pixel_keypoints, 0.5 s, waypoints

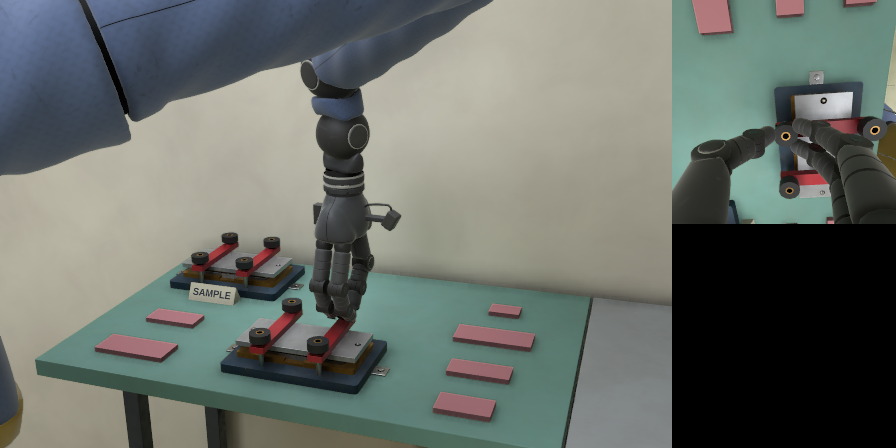R 16 120 1246, 3 95 31, -47 29 -84, 19, tips 0 -22 176, 15 20 177, -15 20 177. Base. Camera 1376, -2 -95 -31

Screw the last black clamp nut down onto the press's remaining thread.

R508506498518616487502618511t500512496i500491497m500492498 B500500500
